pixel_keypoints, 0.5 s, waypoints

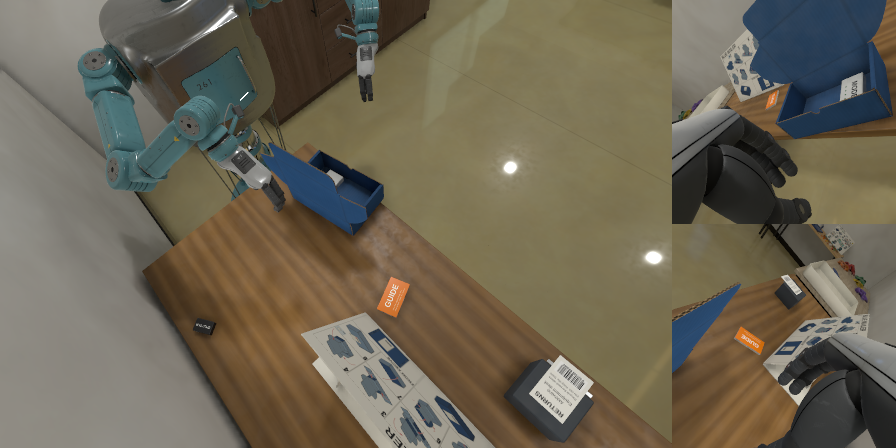R -162 -69 821, 10 47 88, 75 54 -38, 68, tips 15 5 125, 21 88 125, 4 89 125. L 95 -408 1098, 14 58 80, 1 -81 58, 24, tips 15 -27 124, 21 -67 126, 4 -66 125. Base. Camera 960, -14 -46 -88

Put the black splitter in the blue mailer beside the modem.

R377514562388522559395572551t500500500i500500500 L526250500529297502529312498t500500500i500500500m500500501
